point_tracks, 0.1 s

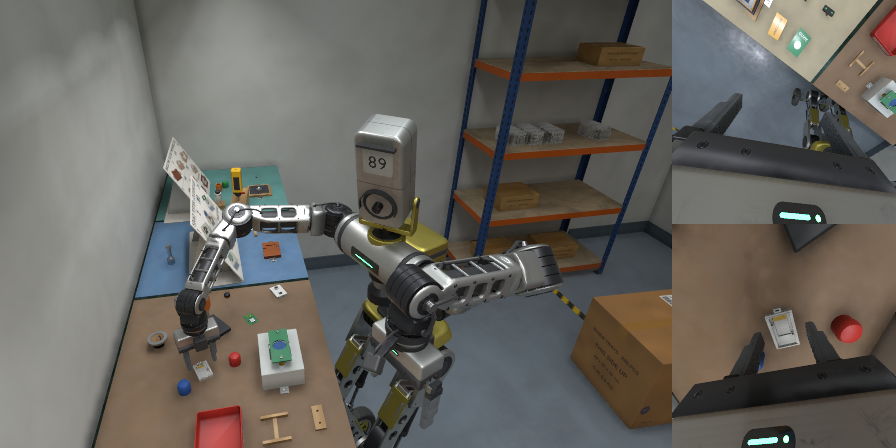R -378 384 1245, -2 87 49, 85 -24 46, 59. L 105 275 722, -2 87 49, -57 -41 71, 110. Base. Camera 991, 2 -87 -49
0: (194.6, 327.3, 1.186)
1: (186.5, 365.0, 1.227)
2: (214.2, 354.2, 1.263)
10: (406.3, 337.0, 0.663)
11: (374.2, 366.1, 0.768)
12: (427.9, 421.0, 0.675)
base: (0.000, 0.000, 0.000)

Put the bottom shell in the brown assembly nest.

0: (196.3, 328.9, 1.189)
1: (188.3, 366.6, 1.230)
2: (215.7, 355.4, 1.267)
